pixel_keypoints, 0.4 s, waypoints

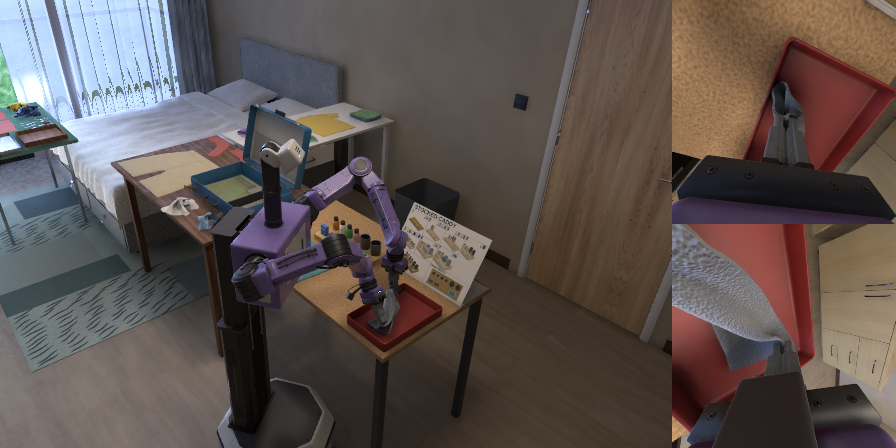R 174 359 1977, 37 93 3, 53 -18 -83, 4. L 231 237 2097, 1 87 50, 79 30 -53, 5. Base. Camera 2207, 1 -86 -51

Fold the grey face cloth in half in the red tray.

R533596500544640498546640502 L557550499557587502553585499 B500500500
